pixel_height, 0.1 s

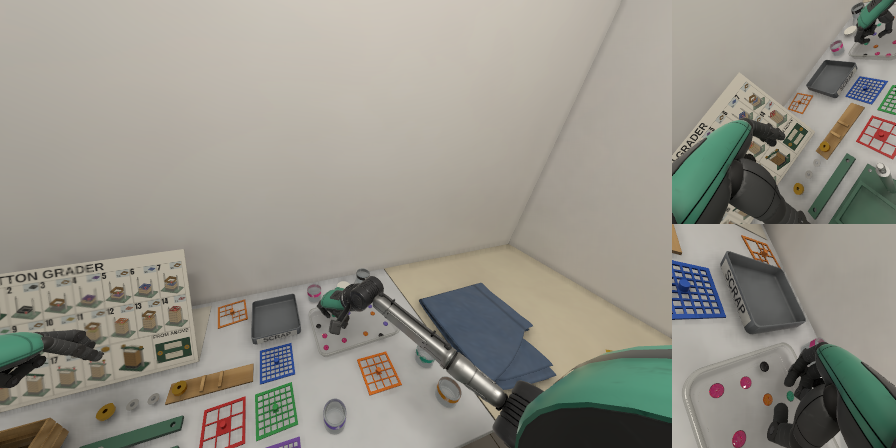R 4 584 451, 8 99 11, -79 0 61, 11, tips 17 29 107, 17 66 108, 7 43 74, -10 40 66, -21 39 60. L -397 366 157, -1 100 1, -11 1 -99, 96, tips 15 12 123, 24 -105 124, 6 -106 125, -10 -40 66, -22 -39 60. Base. Camera 617, 1 48 87, 100 -2 0

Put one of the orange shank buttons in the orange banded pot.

R333320029500500500501t500500500i500500500m500500499r500500499l501500499 L045395251t500500500i499500500r500500500l501500500 B500500500
